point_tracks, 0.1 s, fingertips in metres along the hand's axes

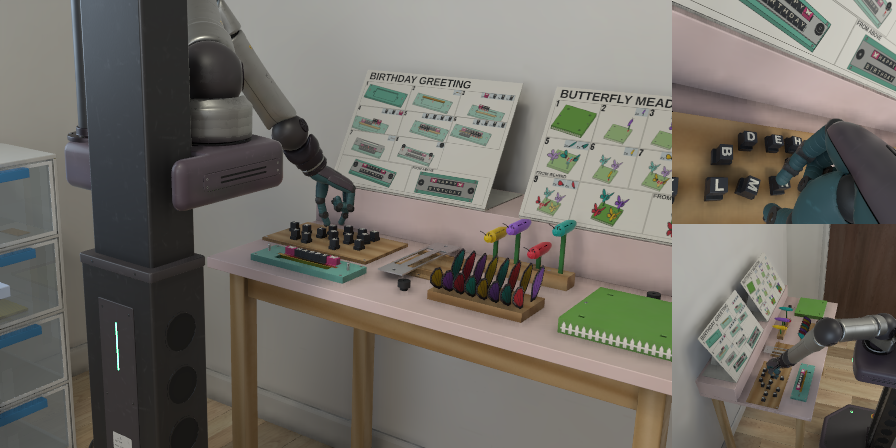R -3 -10 1994, -2 96 28, 92 -8 37, 9, tips 15 29 125, 15 64 125, 6 44 74, -10 40 66, -21 39 59. Base. Camera 589, 2 -96 -27
0: (334.8, 166.5, 1.961)
1: (327.5, 219.3, 1.989)
2: (339.6, 218.2, 2.000)
3 thumb: (0.015, 0.029, 0.125)
4 index: (0.015, 0.064, 0.125)
5 middle: (0.006, 0.044, 0.074)
6 ring: (-0.010, 0.040, 0.066)
7 little: (-0.021, 0.039, 0.059)
base: (0.000, 0.000, 0.000)

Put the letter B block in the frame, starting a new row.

0: (332.8, 160.9, 2.014)
1: (326.1, 212.2, 2.044)
2: (338.6, 211.6, 2.050)
3 thumb: (0.015, 0.030, 0.125)
4 index: (0.016, 0.063, 0.125)
6 ring: (-0.010, 0.040, 0.065)
7 little: (-0.021, 0.039, 0.060)
